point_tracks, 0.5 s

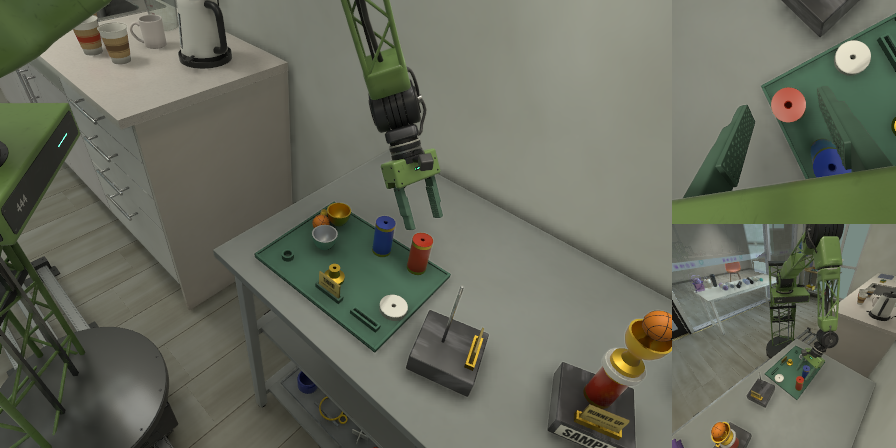R 184 -6 938, 28 94 20, -84 34 -43, 65. Base. Camera 766, 4 -74 -67
0: (409.0, 164.4, 0.915)
1: (438.3, 213.2, 0.956)
2: (407.6, 226.9, 0.920)
base: (0.000, 0.000, 0.000)

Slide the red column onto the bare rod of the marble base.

0: (409.3, 192.0, 0.946)
1: (437.8, 238.1, 0.987)
2: (408.0, 252.3, 0.951)
